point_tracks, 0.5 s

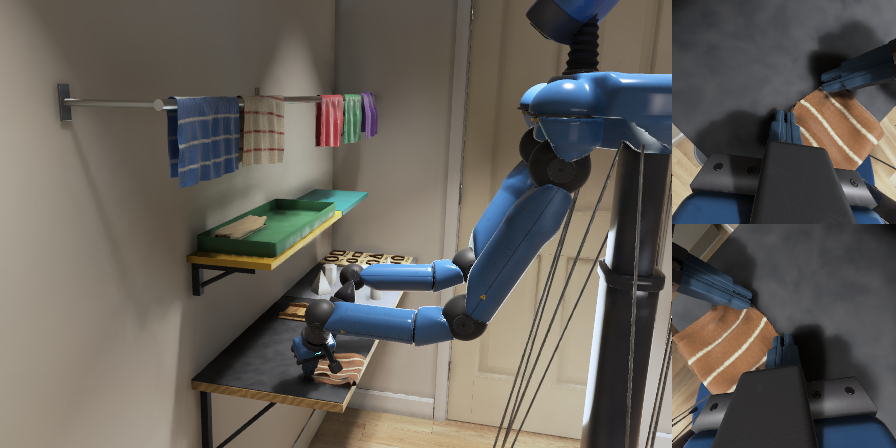R -42 346 1600, -40 90 -18, -64 -13 76, 4. L -70 365 1510, -16 71 69, 91 -17 39, 3. Base. Camera 1468, 2 -98 -22
0: (337.1, 310.8, 1.621)
1: (321.9, 353.7, 1.591)
2: (316.4, 351.1, 1.609)
10: (313.9, 340.6, 1.428)
11: (311.5, 366.7, 1.515)
12: (303.2, 369.0, 1.506)
base: (0.000, 0.000, 0.000)

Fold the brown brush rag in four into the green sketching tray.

0: (337.2, 312.3, 1.622)
1: (322.5, 355.4, 1.590)
2: (316.5, 352.5, 1.610)
10: (315.3, 341.1, 1.430)
11: (313.6, 367.0, 1.518)
12: (304.3, 369.7, 1.508)
